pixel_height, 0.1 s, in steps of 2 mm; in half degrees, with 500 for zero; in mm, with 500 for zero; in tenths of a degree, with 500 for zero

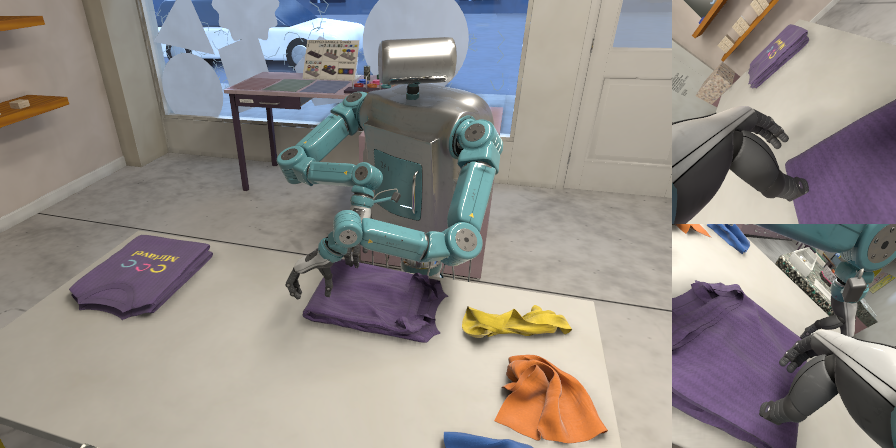R 39 727 1140, 2 100 1, -43 2 -90, 59, tips 15 10 124, 21 84 125, 4 84 125. L -89 746 1005, 4 100 0, 99 -4 -13, 60, tips 15 -9 124, 21 -84 125, 4 -84 125. Base. Camera 1618, -2 48 88, 100 4 0

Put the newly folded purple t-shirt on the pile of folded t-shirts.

R354254444501516500500t500500500i500500500m500500500 L312291436500500499501t500500500i500500500m500500500
